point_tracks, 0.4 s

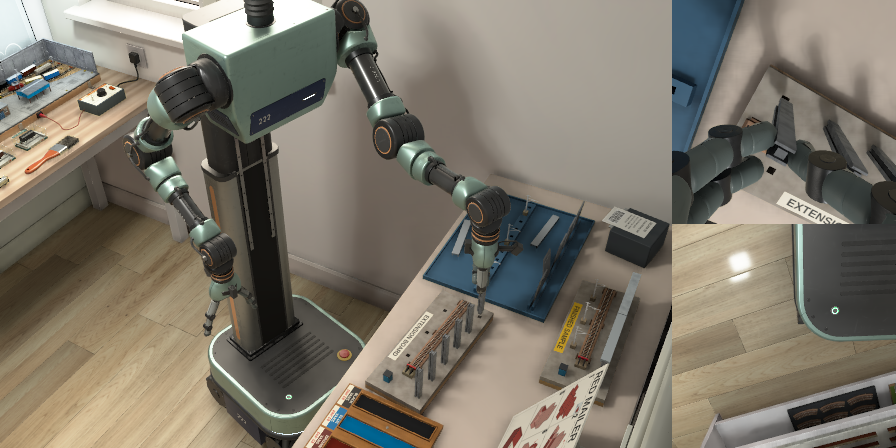R -283 246 2022, 3 77 64, 72 -46 51, 126, tips 0 -75 146, 12 74 147, -12 74 147. L 331 140 1733, 6 76 65, -16 65 -74, 8, tips 0 9 145, 12 -12 145, -12 -19 147. Base. Camera 2139, -4 -77 -64
0: (223.2, 282.9, 1.945)
1: (206.9, 329.7, 1.984)
2: (250.3, 301.0, 2.059)
3: (0.000, -0.075, 0.146)
4: (0.012, 0.074, 0.147)
5: (-0.012, 0.074, 0.147)
10: (483.3, 245.5, 1.655)
11: (479.5, 288.5, 1.723)
12: (479.6, 279.8, 1.743)
13: (0.000, 0.009, 0.145)
14: (0.012, -0.012, 0.145)
15: (-0.012, -0.019, 0.147)
base: (0.000, 0.000, 0.000)

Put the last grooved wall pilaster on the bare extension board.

0: (223.1, 282.9, 1.945)
1: (206.8, 329.7, 1.984)
2: (250.3, 301.0, 2.059)
10: (483.2, 247.3, 1.658)
11: (479.1, 288.9, 1.729)
12: (479.1, 282.7, 1.744)
13: (0.000, 0.004, 0.143)
14: (0.012, -0.005, 0.142)
